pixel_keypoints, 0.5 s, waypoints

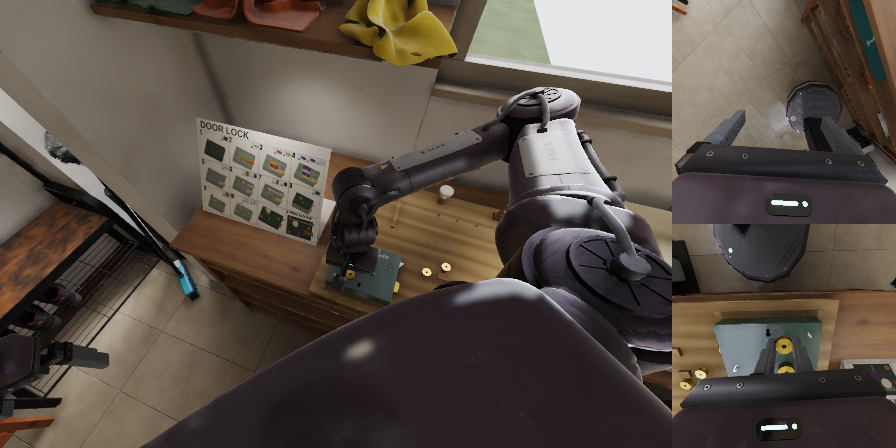R 37 127 637, 0 57 82, -96 -23 16, 22. L -409 232 362, 0 57 82, 86 -41 28, 110. Base. Head -30 56. Camera 694, 0 -56 -83

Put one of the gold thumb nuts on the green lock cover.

R498533524503567526491568515 L126732500 B500500500 E500500
